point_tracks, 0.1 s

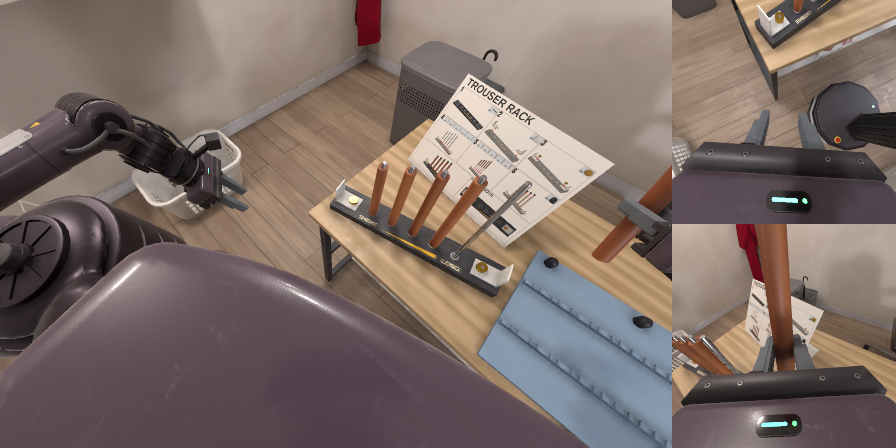R 469 -24 395, 11 -60 79, 99 10 -6, 24. L -227 -62 614, 49 33 81, 24 84 -49, 41. Base. Head 31 60. Camera 692, 0 -50 -87
0: (725.3, 263.9, 0.300)
1: (625.0, 205.7, 0.396)
2: (655.8, 208.5, 0.394)
10: (193.3, 172.7, 0.517)
11: (240.9, 207.5, 0.599)
12: (239.3, 187.4, 0.629)
base: (0.000, 0.000, 0.000)
head: (0.540, 1.048)

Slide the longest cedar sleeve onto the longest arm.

0: (706.9, 237.8, 0.292)
1: (621.2, 176.1, 0.377)
2: (635.3, 176.7, 0.376)
head: (0.539, 1.048)
